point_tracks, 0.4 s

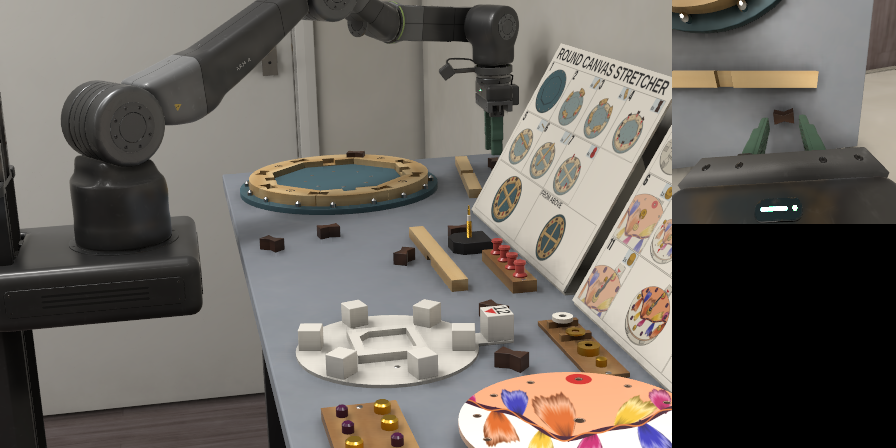R 297 -147 2106, 4 96 27, -8 -27 96, 42. Base. Camera 488, -5 -96 -27
0: (492.5, 81.3, 2.074)
1: (496.5, 148.1, 2.076)
2: (489.4, 141.6, 2.136)
base: (0.000, 0.000, 0.000)

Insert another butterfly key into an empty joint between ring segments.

0: (492.4, 91.0, 2.078)
1: (496.1, 157.8, 2.081)
2: (489.5, 151.0, 2.140)
